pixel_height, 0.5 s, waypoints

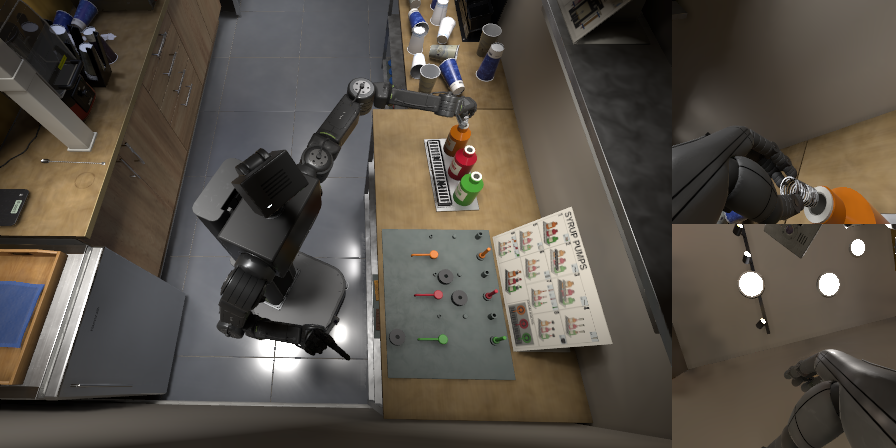R -12 903 76, 65 -57 -50, -51 -82 26, 81, tips 13 -10 103, 18 89 104, 3 90 105, -11 90 102, -24 88 86. L 483 1054 932, 24 96 17, -77 29 -56, 14, tips 12 -25 105, 20 -52 105, 4 -52 105, -8 -36 47, -18 -35 43. Base. Camera 1275, -1 91 42, 100 1 0

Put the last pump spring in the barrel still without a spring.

R335349372t500500500i500500500m500500500r500500500l500500500 L465117207491500511486t501488497i499506498m500505498r500500500l501501501
